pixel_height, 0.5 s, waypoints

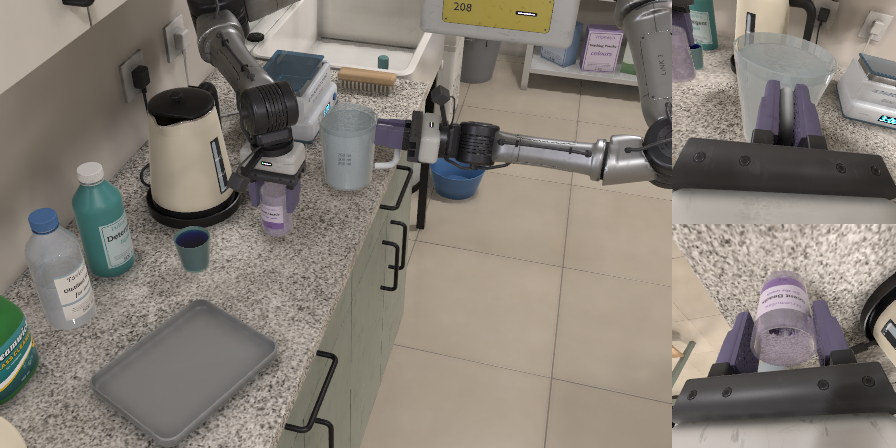R -106 756 1049, 0 100 0, -96 0 29, 51. L 80 724 1209, -99 -6 13, 13 0 99, 12. Base. Camera 879, 0 61 79, 100 1 0

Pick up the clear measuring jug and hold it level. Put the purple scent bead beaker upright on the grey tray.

R274197124499500500495 L381129157500500501488 B499500500
